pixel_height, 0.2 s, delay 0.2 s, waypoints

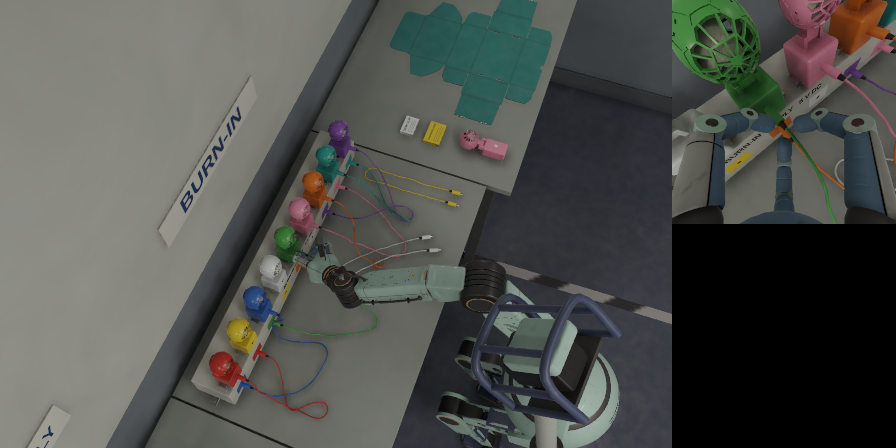R -158 1744 839, -48 57 67, 82 56 12, 23, tips 0 -19 133, 17 10 133, -17 10 133. Base. Camera 1868, -4 88 47, 100 4 0

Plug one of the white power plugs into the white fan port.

R320258143490515507499t500500500i500500500m500500500 B500500500
